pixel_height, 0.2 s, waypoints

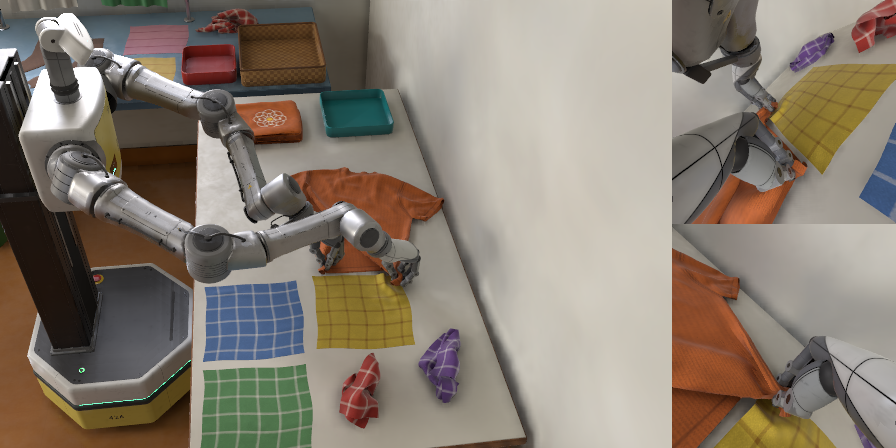R 184 1267 1190, 4 100 1, 95 -4 30, 0, tips 17 39 135, 26 54 136, 7 55 136, -11 51 131. L 1 1271 1235, 4 100 0, -98 4 22, 0, tips 17 -42 135, 25 -53 135, 8 -55 136, -11 -51 131. Base. Camera 1288, 1 68 74, 100 -2 0

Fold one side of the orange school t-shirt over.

R399272030t507548472i492473485m499483490r500501500 L325259023499500501500t506453471i492527485m497515491r500500500 B500500500
